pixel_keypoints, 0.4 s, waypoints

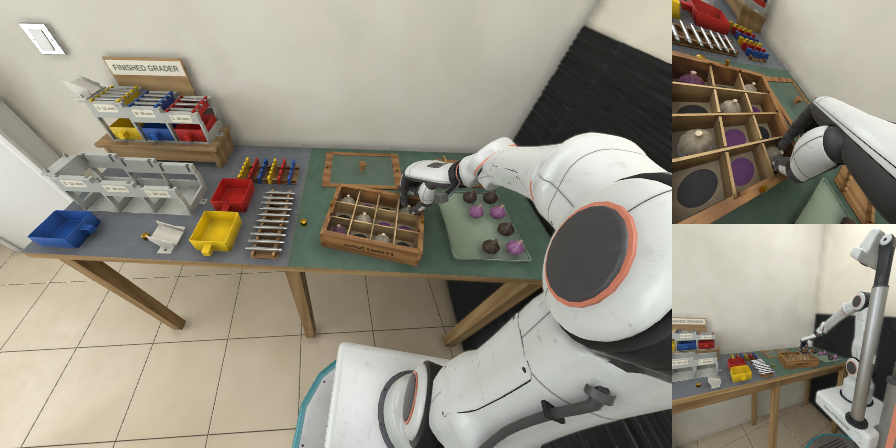R 226 -57 761, -4 58 82, -51 -71 48, 3, tips 22 48 176, 23 83 178, 9 63 92, -14 60 82, -31 58 75. Base. Camera 614, 0 -64 -77

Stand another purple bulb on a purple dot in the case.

R584426496575475493568464499t500500500i499501500m500500508r500499509l501499507
